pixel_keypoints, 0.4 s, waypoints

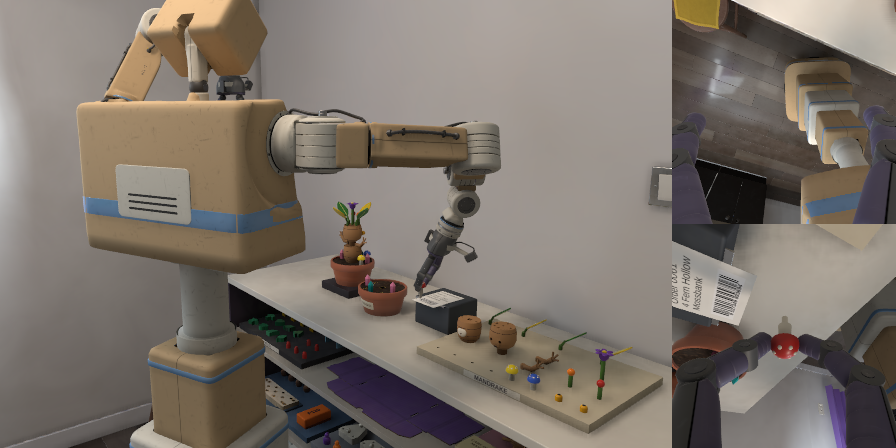R 210 147 1376, -34 86 38, -50 17 -85, 18, tips 0 -17 145, 0 18 146. L -292 -265 1583, 0 98 20, 87 10 -49, 126, tips 0 75 146, 0 -74 147. Base. Camera 565, -1 -98 -20

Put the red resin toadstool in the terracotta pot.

R564508597549562591545565602t500512495i500481492 L394293500 B500500500
